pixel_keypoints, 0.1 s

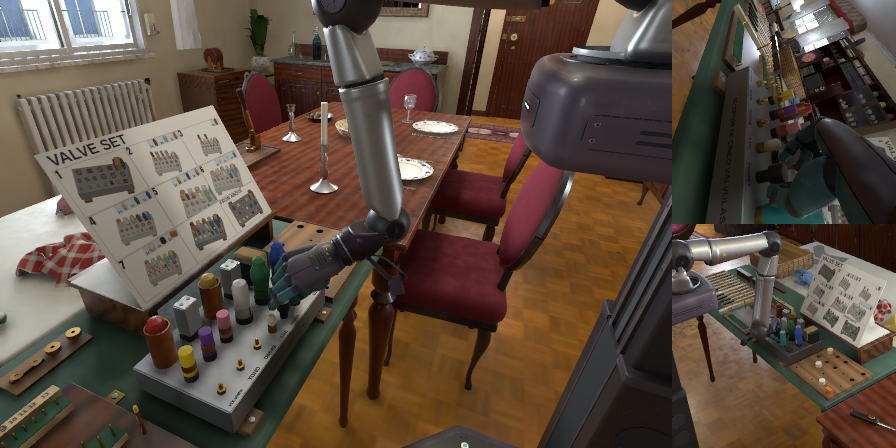R -94 142 686, -56 61 56, -67 6 -74, 18, tips 15 24 124, 16 70 126, 7 44 74, -10 40 66, -22 39 59. Base. Camera 558, 2 -87 -49

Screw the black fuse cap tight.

R483561499455612496441617503t500504500i499494500m500500500l500500500
